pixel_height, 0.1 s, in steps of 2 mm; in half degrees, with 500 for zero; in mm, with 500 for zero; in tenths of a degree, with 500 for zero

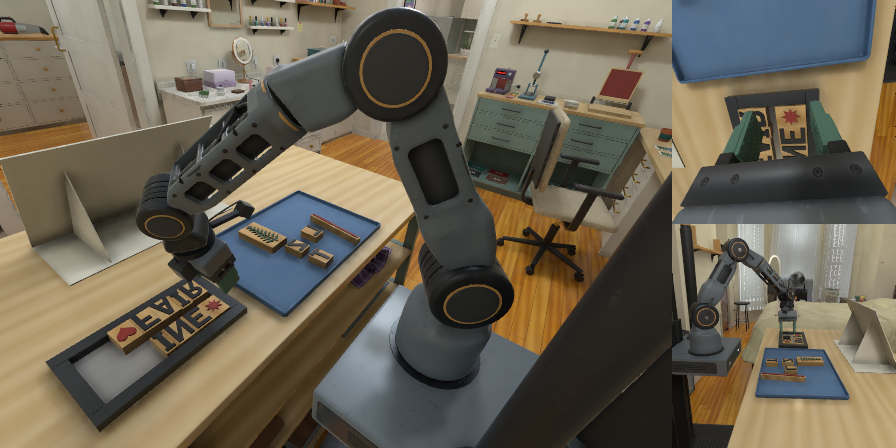R -188 418 440, 13 94 32, 86 6 -50, 58. Base. Camera 1351, 4 55 83, 100 -8 0

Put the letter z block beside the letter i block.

R243252470503498499500 B500500500
